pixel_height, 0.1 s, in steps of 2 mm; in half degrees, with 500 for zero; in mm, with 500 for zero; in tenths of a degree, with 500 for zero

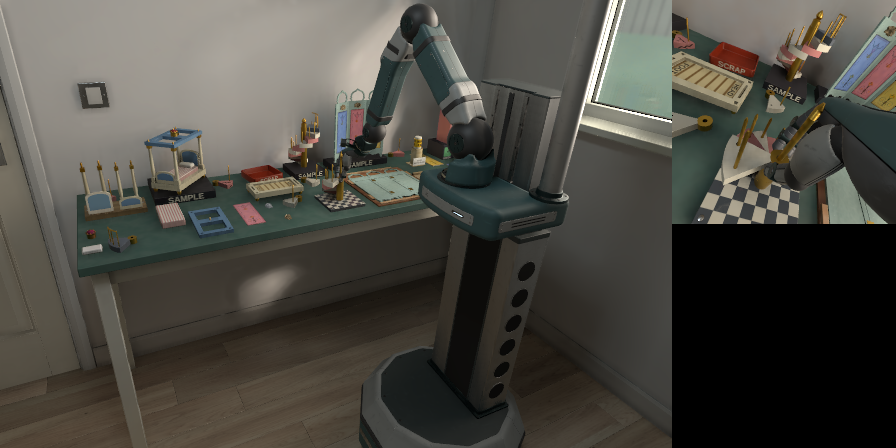R 31 582 1541, -29 96 -7, -26 -1 97, 18, tips 16 29 124, 21 61 125, 4 62 125. Base. Camera 1479, 1 45 89, 100 -3 0

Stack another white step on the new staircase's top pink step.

R339176448500500500485t500508498i499496499m500496499 B500500500
